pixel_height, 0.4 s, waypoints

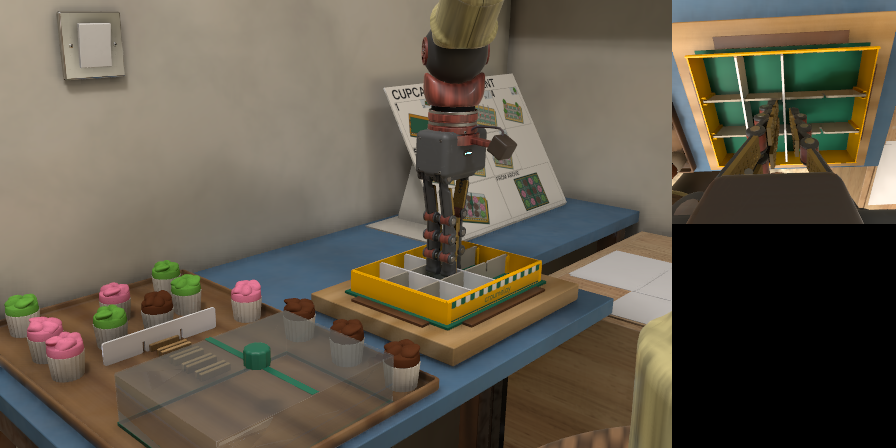R 151 324 946, 0 100 -1, 71 0 70, 14. Camera 393, 0 28 96, 100 0 0

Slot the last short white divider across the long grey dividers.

R420240099500514500500
